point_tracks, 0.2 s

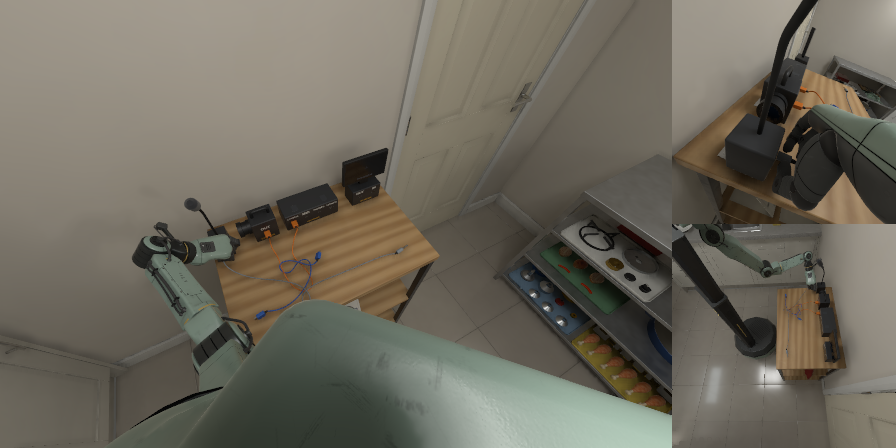R -391 102 921, -11 37 92, 92 -32 24, 6, tips 21 39 128, 24 75 130, 8 53 81, -14 49 72. Base. Head -71 53. Camera 1694, 0 -60 -80
0: (212.5, 241.5, 0.811)
1: (219.7, 253.3, 0.918)
2: (227.2, 250.7, 0.924)
3: (0.021, 0.039, 0.128)
4: (0.024, 0.075, 0.130)
5: (0.008, 0.053, 0.081)
6: (-0.014, 0.049, 0.072)
base: (0.000, 0.000, 0.000)
head: (-1.240, 0.925)

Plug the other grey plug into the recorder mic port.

0: (212.2, 241.5, 0.809)
1: (218.9, 253.4, 0.916)
2: (227.5, 250.5, 0.923)
3: (0.022, 0.035, 0.129)
4: (0.023, 0.078, 0.131)
5: (0.007, 0.053, 0.088)
6: (-0.014, 0.048, 0.078)
